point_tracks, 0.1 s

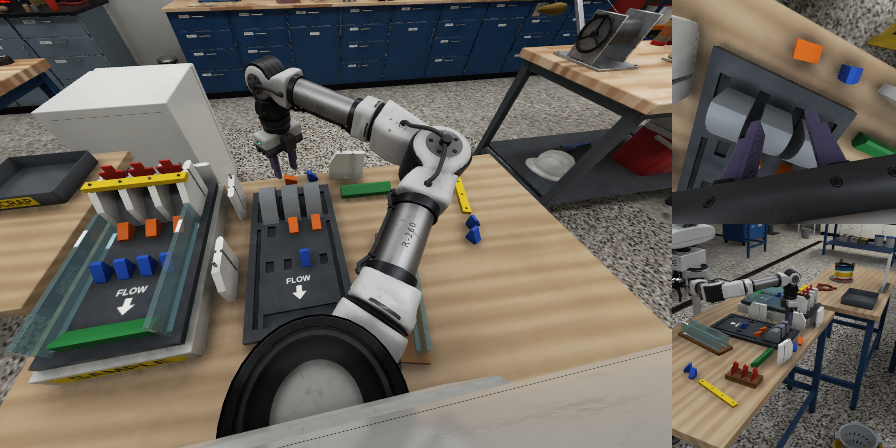R -140 -153 623, -1 62 79, 66 -59 47, 44. Base. Head -10 52. Camera 508, 0 -62 -78
0: (276.2, 126.9, 0.529)
1: (275.9, 173.7, 0.608)
2: (293.4, 162.9, 0.638)
base: (0.000, 0.000, 0.000)
head: (-0.182, 0.899)

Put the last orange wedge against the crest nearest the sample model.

0: (275.7, 122.4, 0.546)
1: (278.5, 169.8, 0.622)
2: (289.4, 157.0, 0.659)
